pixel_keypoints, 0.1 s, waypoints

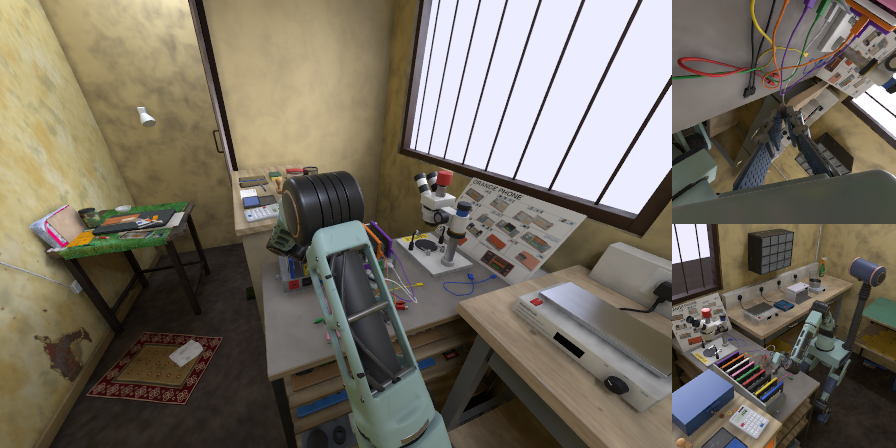R 101 167 652, 90 42 10, 34 -83 44, 11. Base. Camera 1391, 0 -88 -48

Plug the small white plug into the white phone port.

R499583493535583557535573536 B500500500
